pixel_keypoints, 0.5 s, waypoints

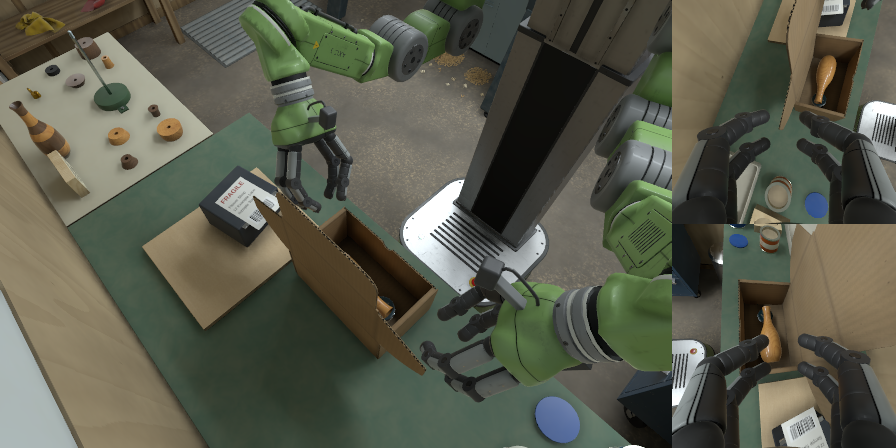R -23 -43 649, 25 91 34, -79 39 -47, 31, tips 18 -24 146, 18 24 146, -18 24 146, -18 -24 147. L 130 133 469, -48 31 82, 52 -65 55, 32, tips 18 24 146, 18 -24 146, -18 -24 146, -18 24 146. Base. Camera 1610, -5 -51 -86

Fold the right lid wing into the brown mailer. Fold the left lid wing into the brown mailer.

R391309571431410526403422536t500501500i500500501m500500500r500500500 L660662540594656537570705535t500500500i500500500m500500500r500500500 B500500500
